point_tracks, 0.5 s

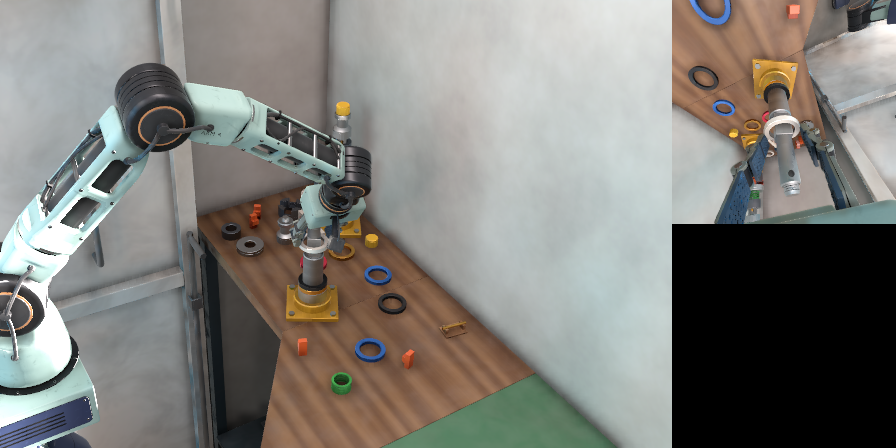R -41 18 1560, -23 36 90, -93 19 -31, 55. Base. Camera 1092, 4 -82 -57
0: (327.5, 209.2, 1.451)
1: (331.8, 228.9, 1.572)
2: (294.7, 236.6, 1.548)
base: (0.000, 0.000, 0.000)

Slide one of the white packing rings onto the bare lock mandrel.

0: (326.5, 238.4, 1.488)
1: (328.3, 256.4, 1.606)
2: (296.9, 263.2, 1.586)
